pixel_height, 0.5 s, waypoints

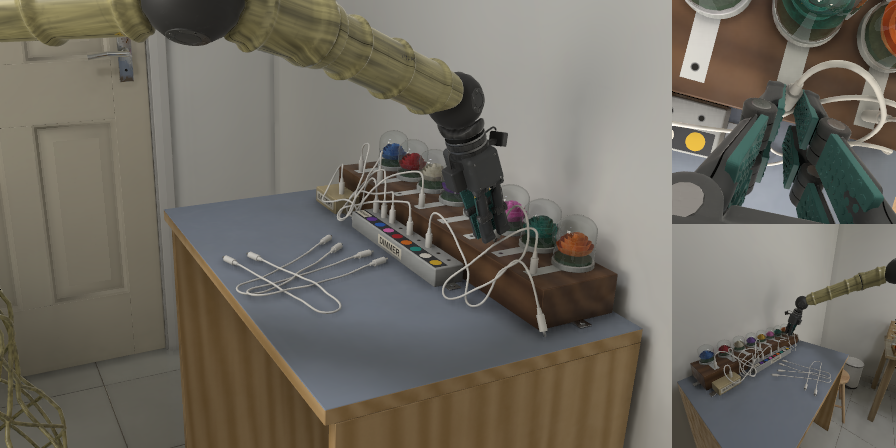R 261 466 1239, 33 93 16, 43 0 -90, 11. Base. Camera 591, 1 35 94, 100 -1 0

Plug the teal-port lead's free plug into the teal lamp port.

R496236102500500500489
